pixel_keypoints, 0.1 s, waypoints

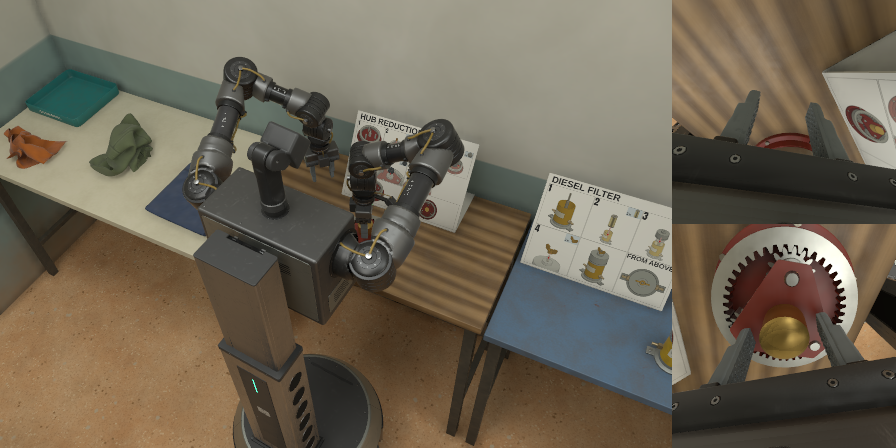R 93 5 1946, 6 66 75, -11 75 -65, 67. L -44 -162 2061, 6 66 75, 95 -26 16, 50. Base. Camera 1565, -6 -66 -75

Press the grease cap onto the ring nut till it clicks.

R527458494529481495527512495 L483386500496422500476430500
